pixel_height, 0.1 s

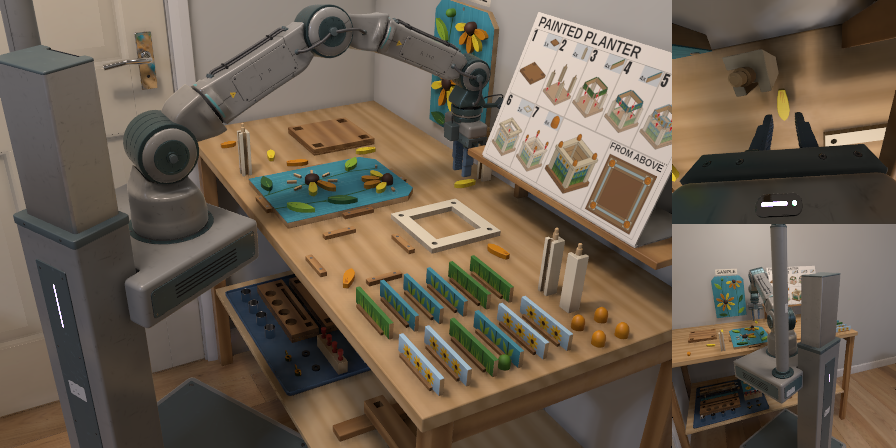R 284 692 1538, 0 100 0, 36 0 -93, 31. Base. Camera 739, 0 48 88, 100 1 0

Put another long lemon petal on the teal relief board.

R461169042500500499500 B500500500
